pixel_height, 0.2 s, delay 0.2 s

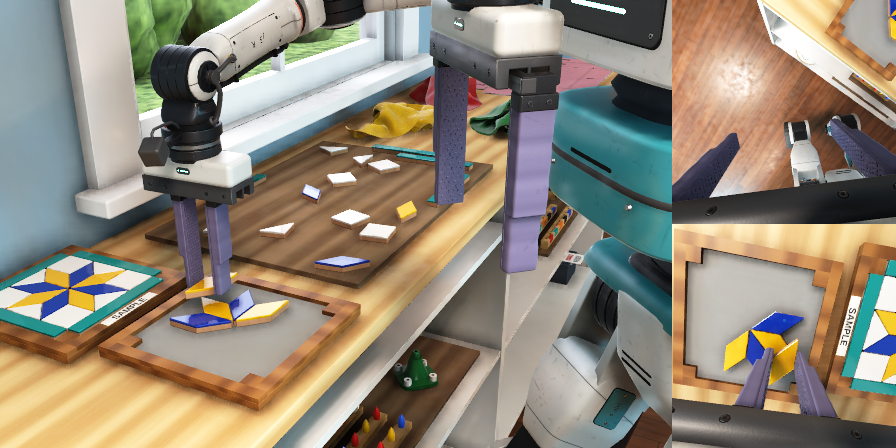R -170 432 855, 1 100 1, -89 0 46, 30. L 109 233 559, 0 100 0, -22 0 97, 128. Base. Camera 485, -1 39 92, 100 2 0

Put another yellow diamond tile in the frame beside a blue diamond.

R198312048499503501494 L479217252500500500500 B500500500
